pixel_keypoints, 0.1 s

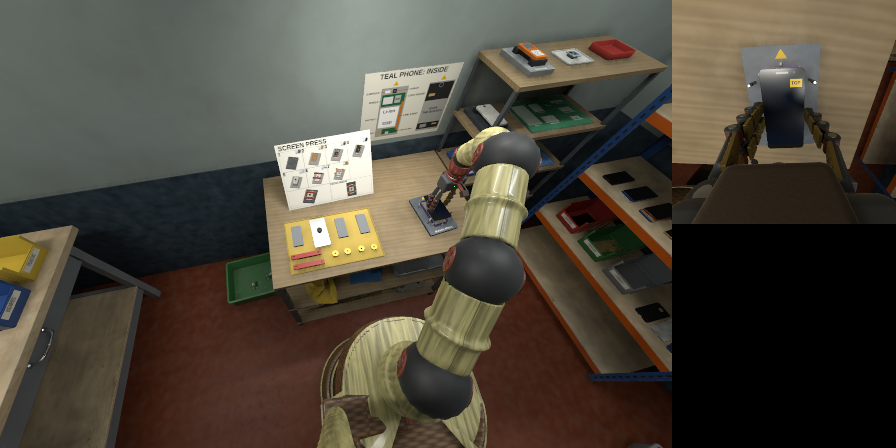R 453 -88 1099, 0 53 85, 95 -26 16, 65. Base. Camera 967, 0 -53 -85

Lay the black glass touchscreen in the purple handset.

R610442500593471501607466499 B500500500
